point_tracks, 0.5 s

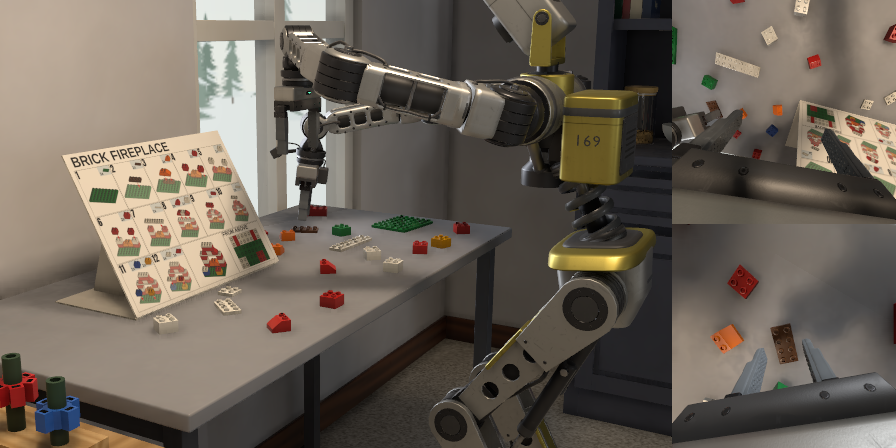R -76 -26 2086, -12 97 23, 8 -22 97, 50. L -77 -162 1805, 0 98 22, -48 19 -86, 110. Base. Camera 479, 0 -98 -22
0: (308.8, 162.0, 2.059)
1: (301.2, 214.9, 2.052)
2: (304.5, 208.8, 2.121)
10: (297.0, 84.7, 1.779)
11: (280.6, 147.7, 1.749)
12: (313.5, 140.4, 1.861)
base: (0.000, 0.000, 0.000)

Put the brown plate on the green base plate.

0: (309.2, 173.9, 2.065)
1: (301.7, 226.7, 2.059)
2: (305.0, 220.1, 2.127)
10: (297.0, 84.8, 1.779)
11: (280.6, 147.8, 1.749)
12: (313.4, 140.4, 1.861)
